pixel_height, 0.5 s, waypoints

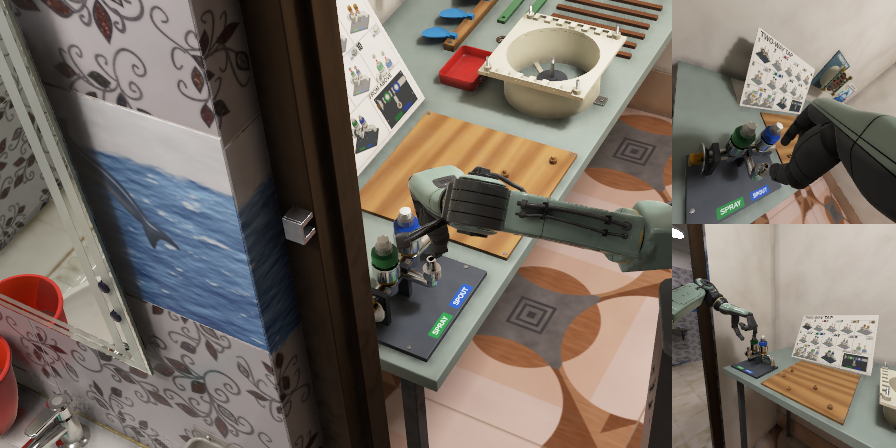R 18 1185 1220, -6 98 20, -24 -21 95, 21, tips 19 28 148, 20 84 150, 8 52 89, -13 48 80. Camera 1347, -7 68 73, 99 10 0

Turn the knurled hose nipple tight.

R438193214494485497499t500500500i500500500m499500500r500500499
